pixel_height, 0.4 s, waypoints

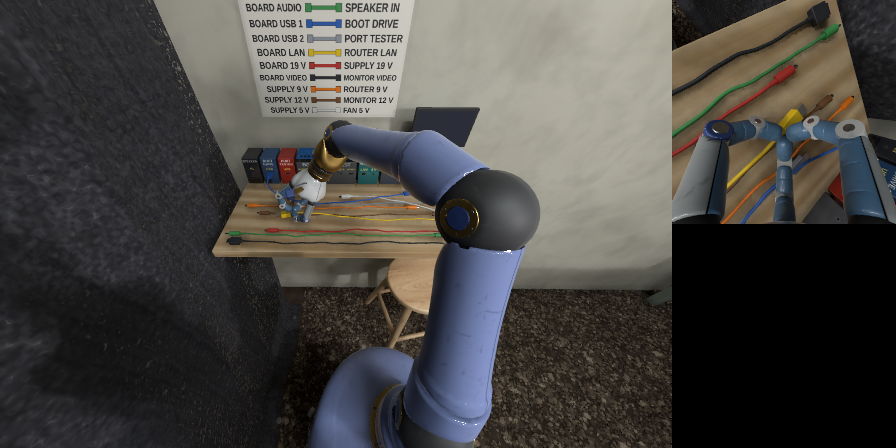R -125 413 473, -54 84 0, -42 -27 87, 5, tips 0 -11 132, 10 6 130, -8 5 132. Base. Head 0 44. Camera 440, 0 69 72, 100 0 0

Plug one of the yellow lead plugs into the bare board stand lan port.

R290211031500500500495t500506497i496498498m508494494
